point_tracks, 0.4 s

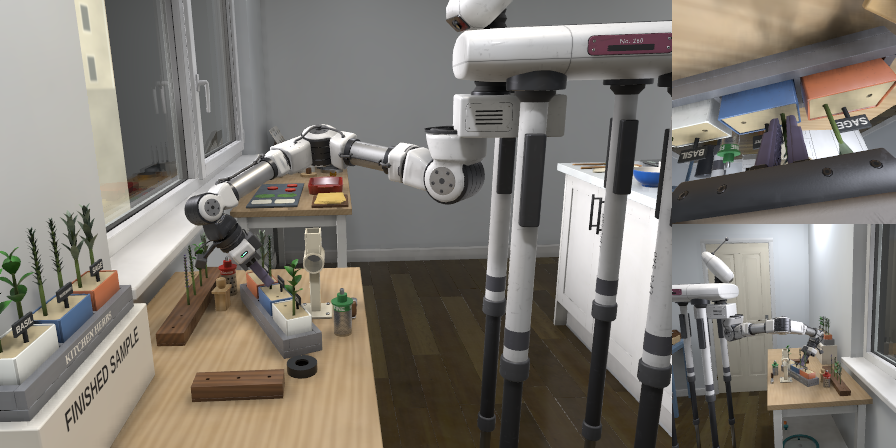R -161 129 1262, 55 72 43, -40 -22 89, 9. Base. Camera 539, -3 -97 -25
0: (233.2, 242.2, 1.211)
1: (267.4, 280.6, 1.249)
2: (263.8, 276.7, 1.275)
base: (0.000, 0.000, 0.000)

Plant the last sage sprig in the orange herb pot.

0: (218.1, 229.1, 1.192)
1: (253.9, 269.4, 1.225)
2: (249.4, 264.3, 1.260)
